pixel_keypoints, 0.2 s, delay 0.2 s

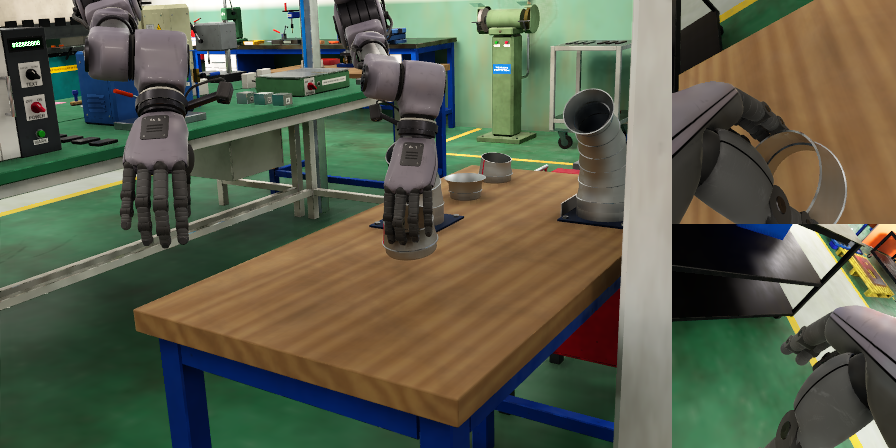R -198 -2 1025, 5 96 28, 6 27 -96, 96, tips 15 -12 123, 26 105 124, 5 106 125, -16 106 122, -40 102 103. L 114 -7 1344, 13 83 55, 34 -56 76, 75, tips 15 -4 126, 25 -93 126, 5 -95 125, -15 -90 122, -37 -91 108. Base. Camera 485, -5 -96 -28

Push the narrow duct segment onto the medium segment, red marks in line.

R333355500349478500338515500 L550346563575409555553450578t502471498i499516500m500513499r500504500l500500500 B500500500
